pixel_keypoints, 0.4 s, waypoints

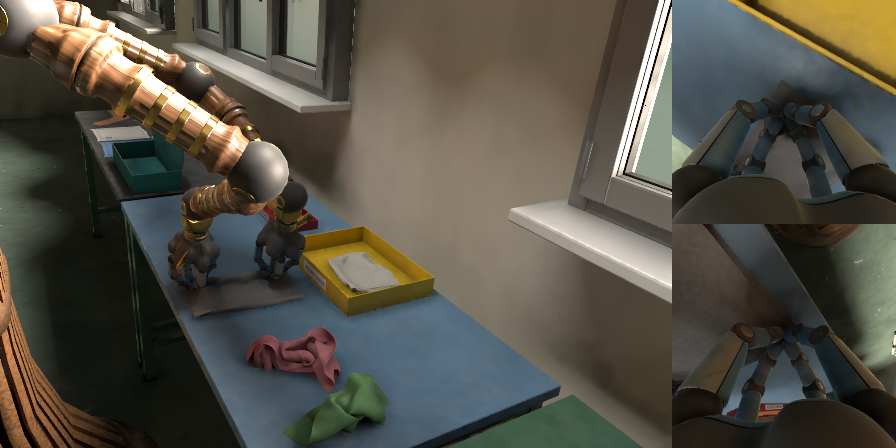R -396 155 1535, -23 72 66, -52 -66 54, 8, tips 0 -15 178, 12 0 178, 0 13 177, -13 -1 177. L -178 133 1618, -23 72 66, 97 9 24, 8, tips 0 13 180, 16 -1 179, 0 -15 179, -13 1 179. Base. Camera 808, 6 -91 -40

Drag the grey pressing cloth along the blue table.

R357535501364604482347559517t500450499i547500501m501547501r454501501 L444520501458568505417564493t500545500i543501500m500455499r446499499 B500500500
